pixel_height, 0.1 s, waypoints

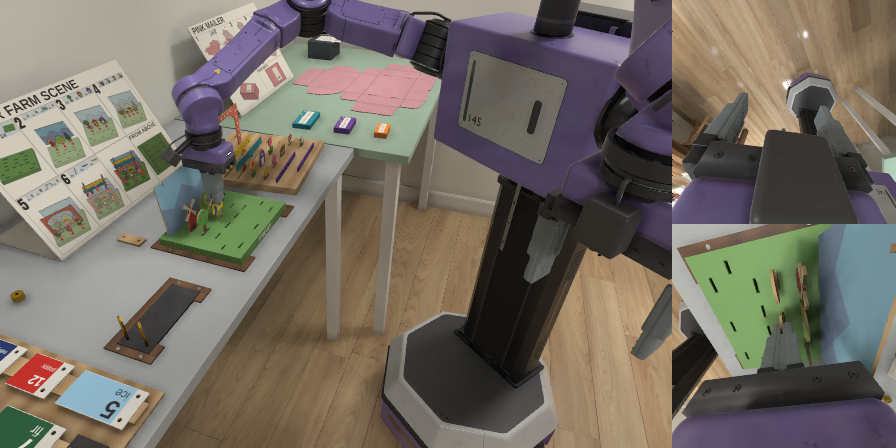R -253 517 802, 0 100 0, -94 0 33, 2. L 225 289 279, 0 100 0, -55 0 84, 94. Base. Camera 595, 0 59 81, 100 0 0

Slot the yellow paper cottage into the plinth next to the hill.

R215201062500498500498 L588300306 B500500500
